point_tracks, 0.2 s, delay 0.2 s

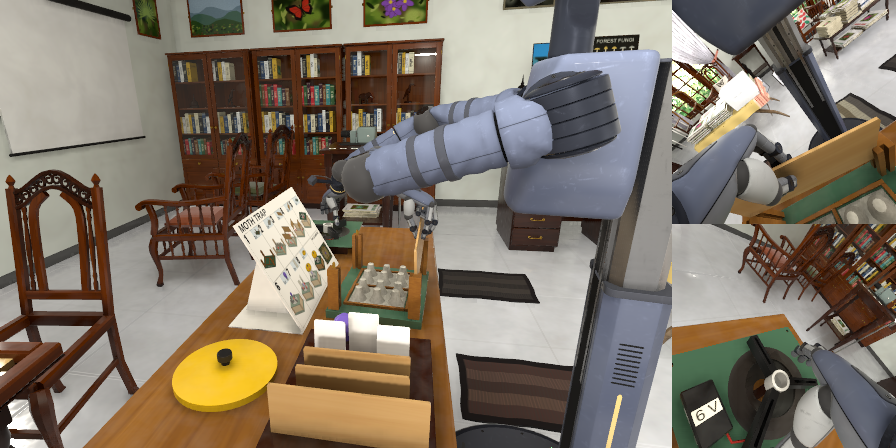R -21 -16 1450, 2 96 29, -32 -27 91, 96, tips 15 -32 111, 21 125 111, 4 125 113, -12 126 109, -30 121 88. L 223 24 1028, 9 97 23, -96 2 28, 1, tips 16 -36 125, 24 -52 126, 6 -53 125, -10 -43 54, -22 -42 50. Base. Camera 501, -2 -95 -30
0: (328.4, 186.8, 1.415)
1: (334.4, 223.0, 1.397)
2: (324.7, 214.7, 1.503)
3: (0.015, -0.032, 0.111)
4: (0.021, 0.125, 0.111)
5: (0.004, 0.125, 0.113)
6: (-0.012, 0.126, 0.109)
7: (-0.030, 0.121, 0.088)
10: (418.4, 186.8, 1.000)
11: (416.0, 232.3, 1.031)
12: (424.3, 232.2, 1.025)
13: (0.016, -0.036, 0.125)
14: (0.024, -0.052, 0.126)
15: (0.006, -0.053, 0.125)
16: (-0.010, -0.043, 0.054)
17: (-0.022, -0.042, 0.050)
base: (0.000, 0.000, 0.000)

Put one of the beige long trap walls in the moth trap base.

0: (328.1, 187.3, 1.416)
1: (334.1, 223.4, 1.399)
2: (324.4, 215.2, 1.504)
3: (0.015, -0.032, 0.110)
5: (0.004, 0.126, 0.113)
7: (-0.029, 0.121, 0.088)
10: (418.5, 188.8, 1.004)
11: (416.1, 233.6, 1.038)
12: (423.8, 233.6, 1.032)
13: (0.016, -0.049, 0.120)
14: (0.022, -0.046, 0.123)
15: (0.006, -0.048, 0.123)
16: (-0.010, -0.042, 0.056)
17: (-0.022, -0.041, 0.051)
